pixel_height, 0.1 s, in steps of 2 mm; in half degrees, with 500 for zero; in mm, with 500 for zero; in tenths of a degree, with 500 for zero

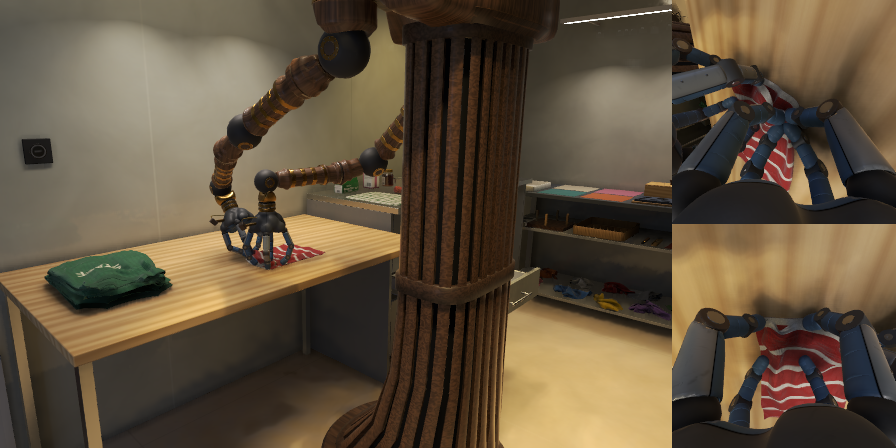R -238 499 1615, 0 100 0, -5 0 100, 78, tips 0 -49 179, 48 0 179, 0 48 178, -49 0 178. L -314 493 1690, 44 82 -36, -89 35 -30, 6, tips 0 14 173, 11 1 171, -2 -11 171, -10 0 171. Base. Camera 1319, 0 22 98, 100 0 0

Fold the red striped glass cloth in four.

R268261407500500500501t500500500i500500500m500501501r499500501 L250252413500500500494t500481487i473499480m502528478r525500480
